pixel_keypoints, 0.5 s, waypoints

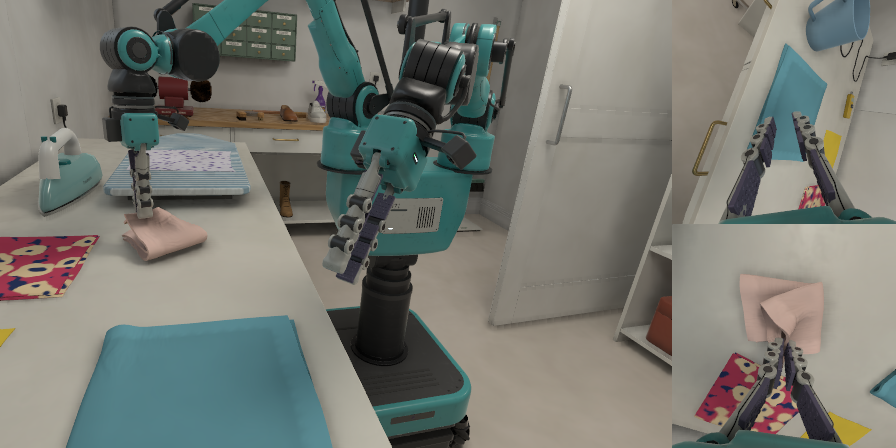R -338 -30 755, -5 95 30, 61 27 -75, 4. L 11 38 465, -42 88 -24, -37 -41 -83, 26. Camera 1136, 8 -93 -35

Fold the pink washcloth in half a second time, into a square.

R300397533303490540307498537 L552413499
